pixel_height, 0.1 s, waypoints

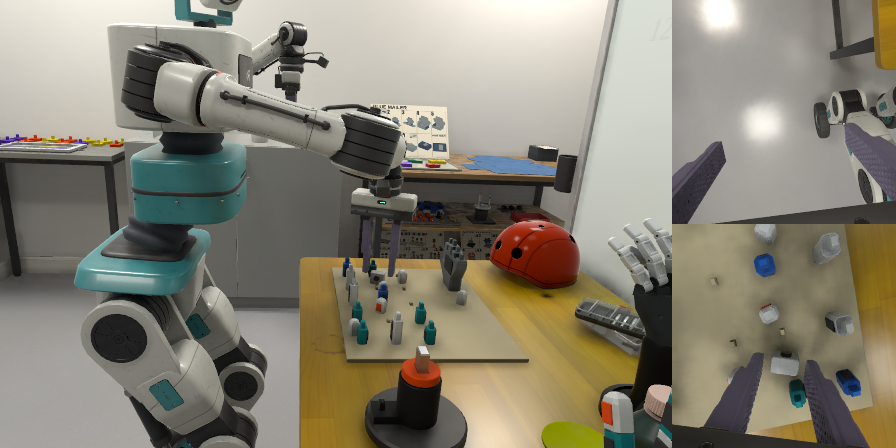R 111 388 960, 0 100 0, -95 0 31, 44. L -119 157 1349, 0 100 0, 5 0 -100, 128. Base. Camera 432, 1 29 96, 100 -5 0

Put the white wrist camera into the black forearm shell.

R377270036500500500500 L290133275 B500500500
